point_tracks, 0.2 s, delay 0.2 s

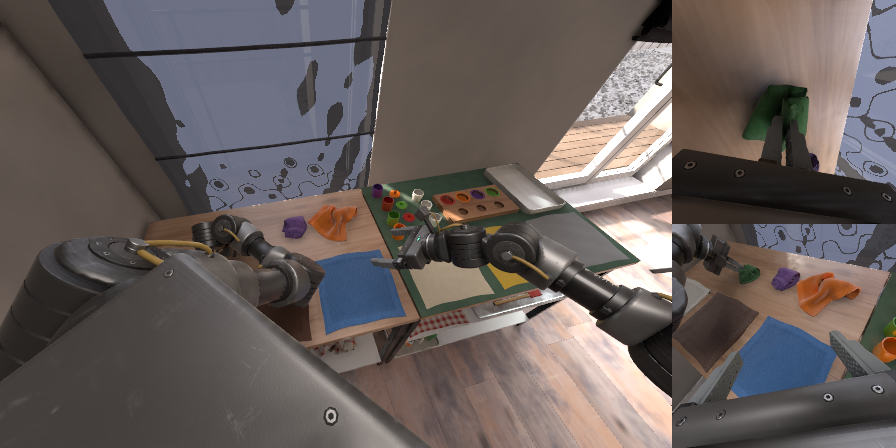R 137 61 653, -65 7 76, 57 -62 54, 110. L -336 59 865, 7 11 99, 15 -98 10, 7. Base. Head 34 49. Camera 1456, 0 -66 -75
0: (427.1, 245.4, 0.562)
1: (374.2, 262.4, 0.617)
2: (395.8, 230.2, 0.688)
10: (224.0, 237.6, 0.746)
11: (242.4, 235.6, 0.866)
12: (241.0, 242.9, 0.864)
base: (0.000, 0.000, 0.000)
head: (0.599, 0.851)

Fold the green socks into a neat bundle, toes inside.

0: (427.1, 245.3, 0.562)
1: (374.2, 262.3, 0.617)
2: (395.8, 230.1, 0.688)
10: (224.2, 238.9, 0.747)
11: (242.5, 236.8, 0.867)
12: (241.1, 244.0, 0.865)
head: (0.597, 0.851)
